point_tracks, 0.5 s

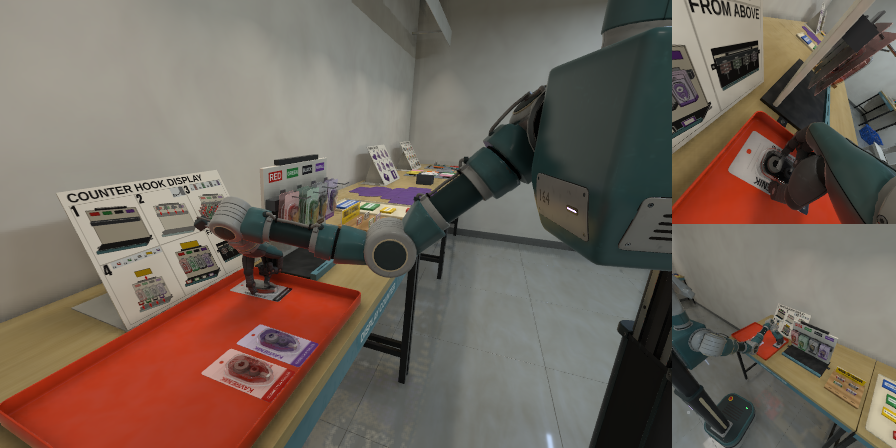R -189 149 824, -2 96 28, 39 -25 89, 24, tips 15 20 124, 15 74 125, 6 43 71, -10 41 63, -21 40 57. Base. Camera 400, 2 -96 -28
0: (257.1, 237.2, 0.790)
1: (253.8, 286.6, 0.805)
2: (264.3, 279.3, 0.844)
3: (0.015, 0.020, 0.124)
4: (0.015, 0.074, 0.125)
5: (0.006, 0.043, 0.071)
6: (-0.010, 0.041, 0.063)
7: (-0.021, 0.040, 0.057)
base: (0.000, 0.000, 0.000)

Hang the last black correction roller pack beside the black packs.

0: (258.6, 227.5, 0.784)
1: (256.6, 276.1, 0.806)
2: (263.4, 271.6, 0.831)
3: (0.015, 0.034, 0.121)
4: (0.016, 0.060, 0.122)
5: (0.006, 0.045, 0.067)
6: (-0.010, 0.041, 0.059)
7: (-0.021, 0.041, 0.053)
